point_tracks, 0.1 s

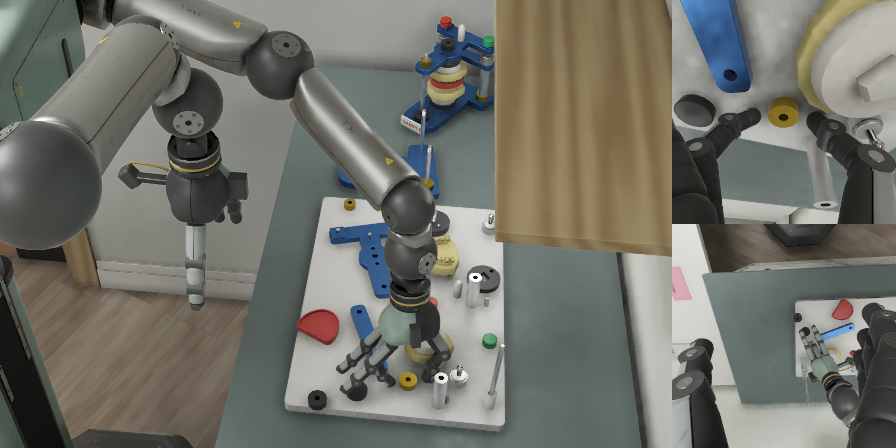R -161 36 1177, 0 72 70, 9 -69 71, 126, tips 0 -75 145, 23 74 147, 0 74 147, -23 74 147. L 114 237 1460, 3 84 54, 99 -9 8, 41, tips 0 30 145, 23 -102 130, 0 -28 146, -23 -101 130. Base. Camera 1223, 0 -72 -70
0: (197.4, 179.9, 1.093)
1: (195.8, 294.8, 1.125)
2: (217.4, 211.6, 1.229)
3: (0.000, -0.075, 0.145)
4: (0.023, 0.074, 0.147)
5: (0.000, 0.074, 0.147)
6: (-0.023, 0.074, 0.147)
10: (408.7, 314.2, 1.395)
11: (426.9, 372.8, 1.462)
12: (388.6, 376.8, 1.457)
13: (0.000, 0.030, 0.145)
14: (0.023, -0.102, 0.130)
15: (0.000, -0.028, 0.146)
16: (-0.023, -0.101, 0.130)
base: (0.000, 0.000, 0.000)

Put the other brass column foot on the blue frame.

0: (197.2, 179.7, 1.094)
1: (195.8, 294.7, 1.125)
2: (217.4, 211.5, 1.229)
10: (408.9, 314.4, 1.396)
11: (427.2, 372.9, 1.464)
12: (388.9, 377.0, 1.459)
14: (0.023, -0.103, 0.129)
16: (-0.023, -0.103, 0.129)
